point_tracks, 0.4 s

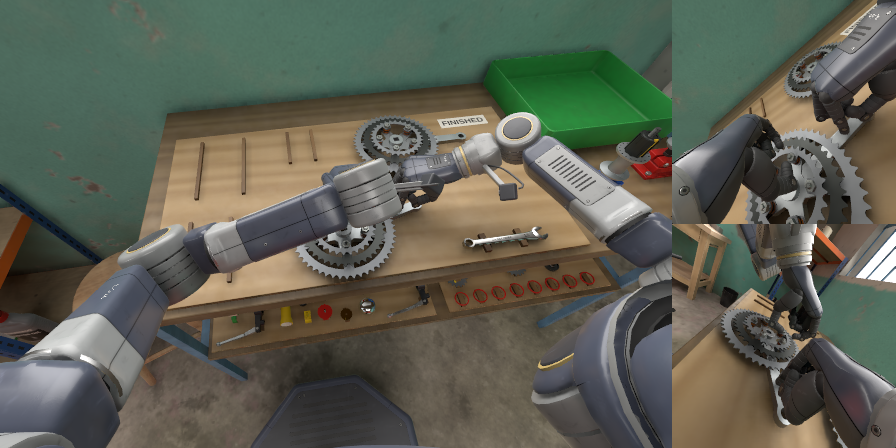R 132 -36 635, -34 59 73, -94 -22 -26, 0, tips 21 44 81, 17 48 124, 6 44 74, -10 40 66, -23 39 60. L 32 -33 604, -1 50 87, 16 86 -49, 11, tips 18 -29 107, 18 -66 107, 6 -43 74, -10 -40 66, -22 -39 59. Base. Camera 537, 0 -56 -83
0: (432.3, 163.2, 0.547)
1: (403.1, 206.9, 0.637)
2: (394.5, 204.6, 0.632)
3: (0.021, 0.044, 0.081)
4: (0.017, 0.048, 0.124)
5: (0.006, 0.044, 0.074)
6: (-0.010, 0.040, 0.066)
7: (-0.023, 0.039, 0.060)
10: (355.8, 165.8, 0.500)
11: (352.9, 212.7, 0.597)
12: (350.0, 199.8, 0.612)
13: (0.018, -0.029, 0.107)
14: (0.018, -0.066, 0.107)
15: (0.006, -0.043, 0.074)
16: (-0.010, -0.040, 0.066)
17: (-0.022, -0.039, 0.059)
base: (0.000, 0.000, 0.000)

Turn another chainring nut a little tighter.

0: (430.7, 167.0, 0.555)
1: (402.9, 209.8, 0.646)
2: (394.3, 207.6, 0.641)
4: (0.017, 0.044, 0.123)
5: (0.006, 0.044, 0.075)
7: (-0.022, 0.039, 0.060)
10: (355.6, 169.2, 0.509)
11: (352.1, 215.1, 0.605)
12: (351.6, 201.9, 0.620)
15: (0.006, -0.044, 0.074)
17: (-0.021, -0.039, 0.059)
